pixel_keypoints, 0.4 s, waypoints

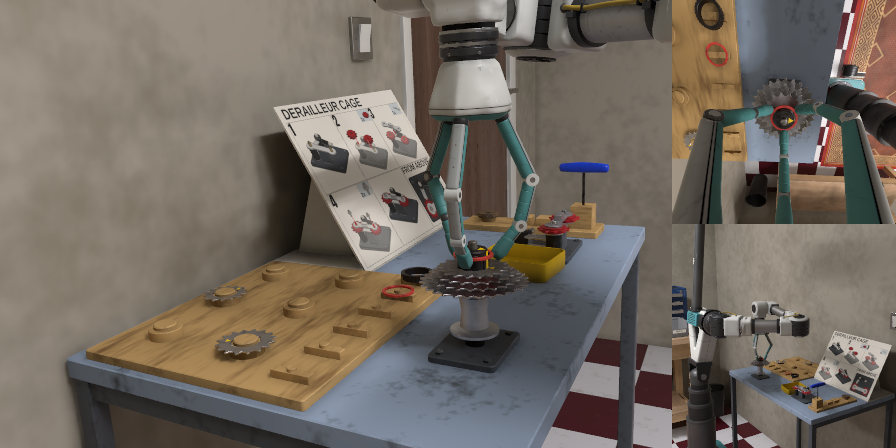R 149 29 725, 7 97 23, 53 16 -83, 39, tips 0 -25 199, 22 13 199, -23 14 199. Camera 322, -7 -97 -23

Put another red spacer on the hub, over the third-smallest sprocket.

R633381502619537499654553504t500499500i501500500m499500500
